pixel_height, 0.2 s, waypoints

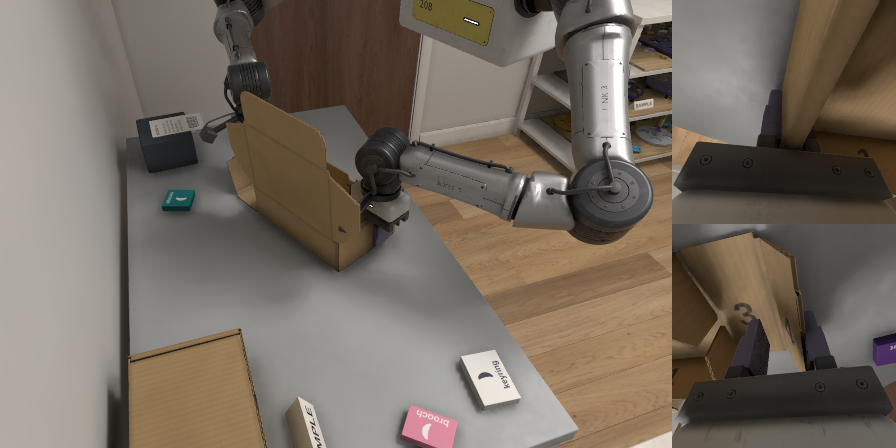R -159 582 869, 2 100 -2, -70 3 71, 37. L 80 609 665, 0 100 0, -70 0 71, 9. Base. Camera 633, 0 66 75, 100 -1 0

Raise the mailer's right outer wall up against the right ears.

R262167033508500508477 L375233024500501500496 B500500500
